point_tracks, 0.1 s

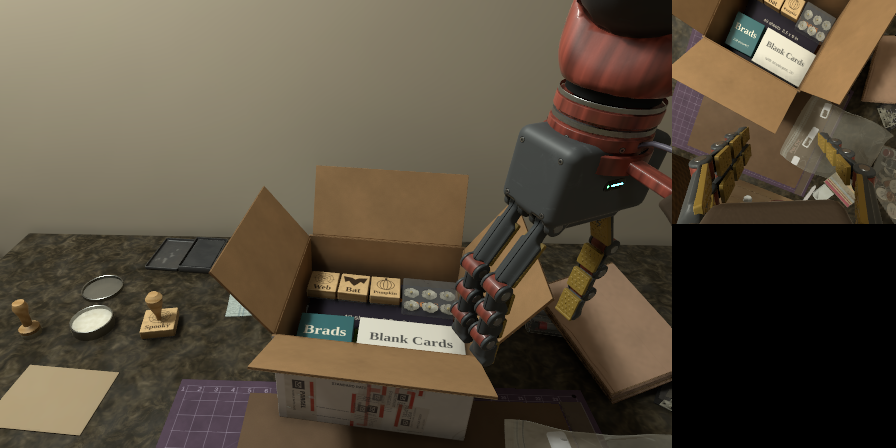R 167 83 412, -4 82 57, 92 -19 34, 96. Camera 587, 0 -85 -52
0: (568.3, 202.3, 0.344)
1: (470.4, 335.6, 0.392)
2: (573.2, 300.9, 0.432)

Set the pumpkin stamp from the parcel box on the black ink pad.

0: (547.0, 189.3, 0.361)
1: (467.2, 304.0, 0.425)
2: (542.2, 292.5, 0.442)
